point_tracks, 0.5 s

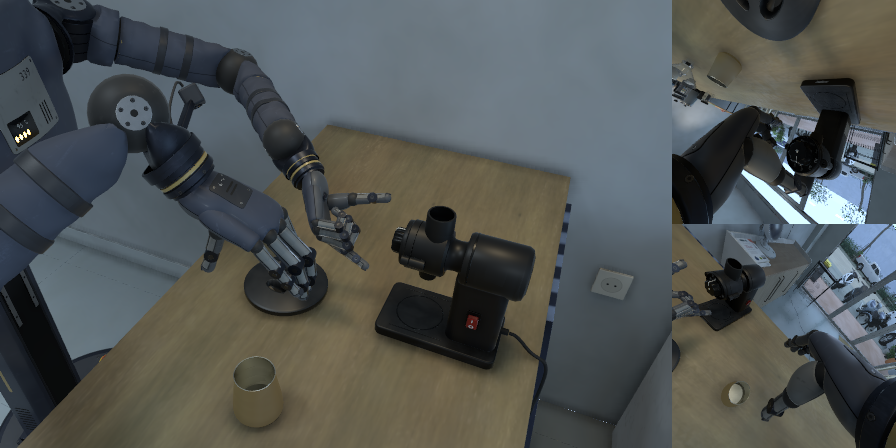R -91 53 631, -1 79 61, 99 11 -12, 96, tips 15 -12 123, 21 106 124, 4 106 125, -13 107 122, -28 104 102. L 59 12 875, 92 28 -29, 33 -94 13, 71, tips 15 12 123, 16 -103 125, 6 -44 79, -10 -40 66, -21 -39 59. Base. Camera 717, 1 -79 -61
0: (247.2, 182.1, 0.557)
1: (208.2, 262.5, 0.638)
2: (305.1, 274.6, 0.624)
3: (0.015, -0.012, 0.123)
4: (0.021, 0.106, 0.124)
5: (0.004, 0.106, 0.125)
6: (-0.013, 0.107, 0.122)
7: (-0.028, 0.104, 0.102)
10: (304.6, 210.5, 0.910)
11: (380.4, 204.4, 0.881)
12: (362.6, 257.2, 0.869)
13: (0.015, 0.012, 0.123)
14: (0.016, -0.103, 0.125)
15: (0.006, -0.044, 0.079)
16: (-0.010, -0.040, 0.066)
17: (-0.021, -0.039, 0.059)
base: (0.000, 0.000, 0.000)

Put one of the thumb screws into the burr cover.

0: (247.1, 182.2, 0.557)
1: (208.1, 262.5, 0.638)
2: (305.0, 274.7, 0.624)
10: (300.5, 195.8, 0.886)
11: (375.5, 192.2, 0.850)
12: (361.8, 234.3, 0.838)
13: (0.015, -0.004, 0.123)
14: (0.015, -0.089, 0.124)
15: (0.006, -0.044, 0.075)
17: (-0.021, -0.039, 0.058)
